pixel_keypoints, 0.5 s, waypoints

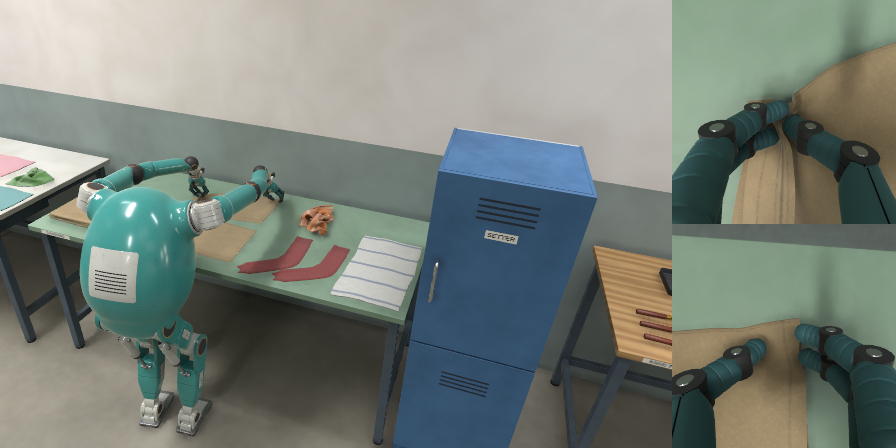R -314 -134 2590, 24 51 83, 95 5 -31, 24, tips 0 -23 145, 12 17 146, -12 19 146. L -714 -156 2592, -1 61 80, 95 25 -18, 0, tips 0 7 144, 12 -4 147, -12 -11 142. Base. Camera 2030, 5 -86 -51

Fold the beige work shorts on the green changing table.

R431443502438462500443462501t500506501i500491500m500492500 L360432501367455501364454501t500474483i500526485m500510495 B500500500
